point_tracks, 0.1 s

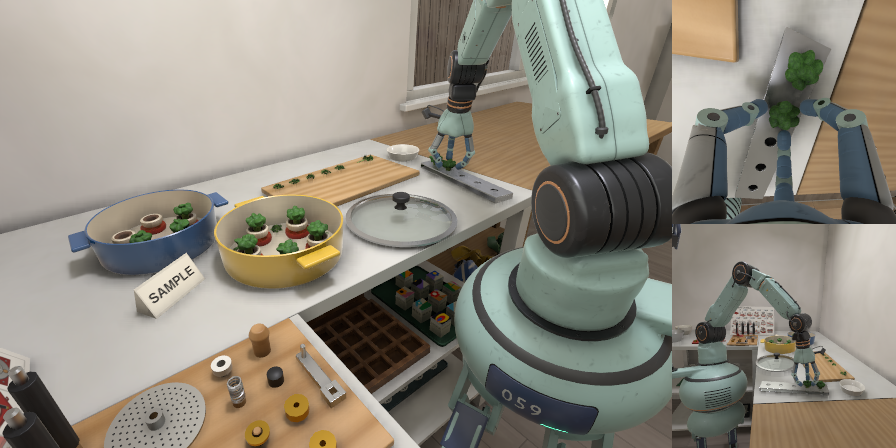R 317 -177 1017, 4 77 64, 96 -22 19, 43, tips 0 -30 146, 25 15 147, -25 15 147. Base. Camera 395, -4 -87 -48
0: (455.6, 118.9, 0.940)
1: (438.3, 161.8, 1.011)
2: (458.5, 157.7, 1.023)
3: (0.000, -0.030, 0.146)
4: (0.025, 0.015, 0.147)
5: (-0.025, 0.015, 0.147)
base: (0.000, 0.000, 0.000)

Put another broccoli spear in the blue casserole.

0: (455.0, 121.2, 0.944)
1: (441.1, 163.1, 1.016)
2: (454.5, 160.4, 1.024)
3: (0.000, -0.025, 0.146)
4: (0.020, 0.012, 0.146)
5: (-0.020, 0.012, 0.146)
